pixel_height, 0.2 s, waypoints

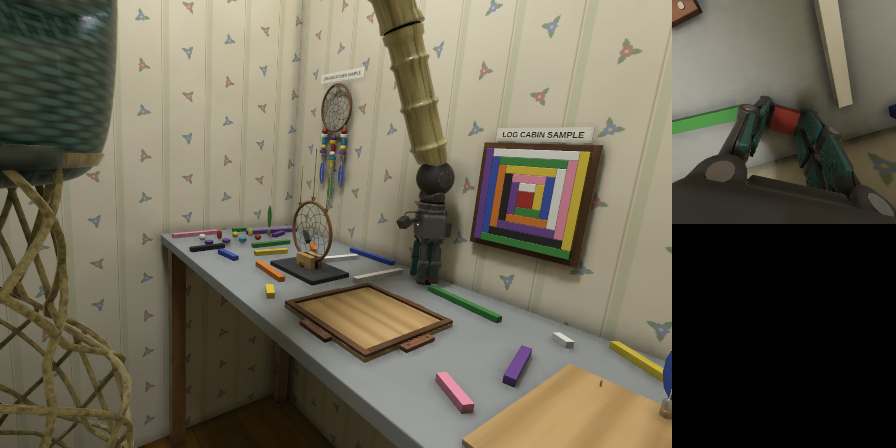R 238 262 852, 1 100 0, -4 0 100, 44. Camera 289, 1 18 98, 100 -8 0

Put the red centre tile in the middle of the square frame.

R423272025500499500458
